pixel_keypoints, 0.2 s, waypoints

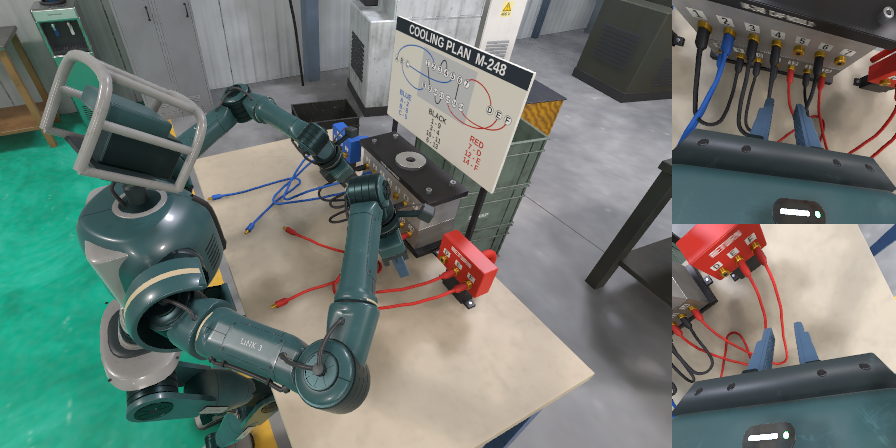R 136 84 777, 38 66 64, 10 66 -74, 28. L 54 -106 1026, 52 44 73, 42 61 -67, 28. Base. Camera 808, 1 -75 -67

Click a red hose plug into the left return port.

R546502500561548497566570503 L496405500522449500514434500 B500529500
